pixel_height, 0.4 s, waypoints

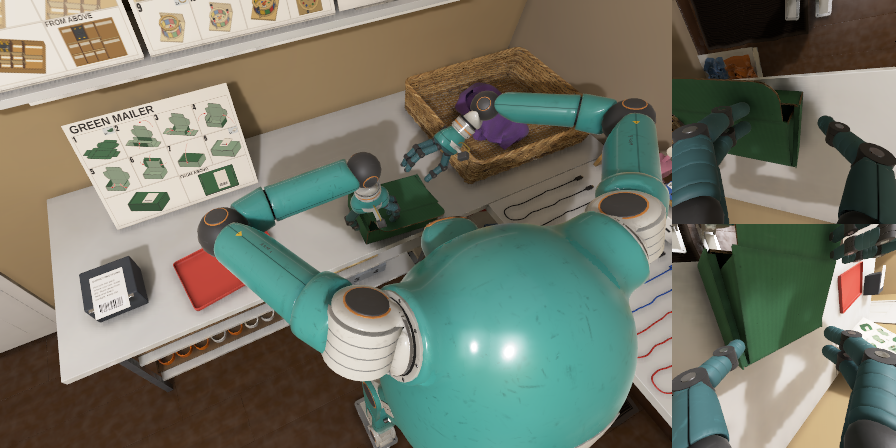R 242 807 726, -62 73 -30, -71 -68 -17, 88, tips 0 -53 145, 12 51 146, -12 52 146. L 110 817 565, 19 97 14, -94 22 -26, 75, tips 0 47 145, 12 -45 147, -12 -46 147. Base. Camera 936, 1 83 56, 100 -2 0

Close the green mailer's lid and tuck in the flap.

R405172127521472497501t500500500i500500500m500500500 L374225104489496531499t500500500i500501501m500500500 B500500500
